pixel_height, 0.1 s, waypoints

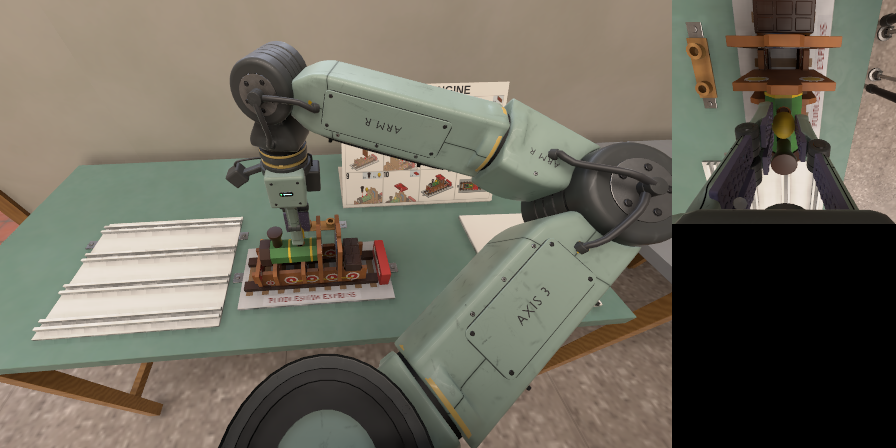R -70 355 306, 1 100 -1, 7 -1 -100, 21. Base. Head -5 48. Camera 499, 0 74 67, 100 0 0

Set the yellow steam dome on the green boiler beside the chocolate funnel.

R297231138501500500499 B500500500 E502500
